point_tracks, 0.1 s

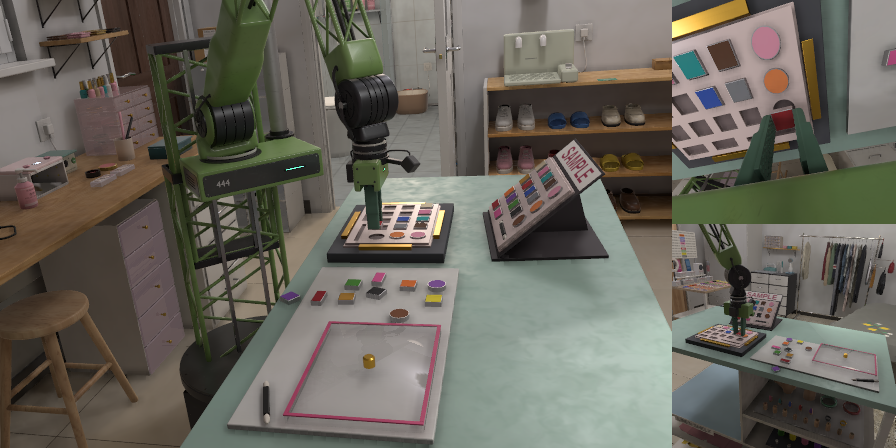R 76 4 1264, 9 94 34, -22 35 -91, 25. Base. Camera 495, -10 -93 -34
0: (370.1, 165.0, 1.224)
1: (376.3, 221.1, 1.285)
2: (372.6, 229.3, 1.244)
base: (0.000, 0.000, 0.000)

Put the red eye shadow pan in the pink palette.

0: (382.9, 157.4, 1.266)
1: (387.6, 214.0, 1.317)
2: (386.1, 217.5, 1.299)
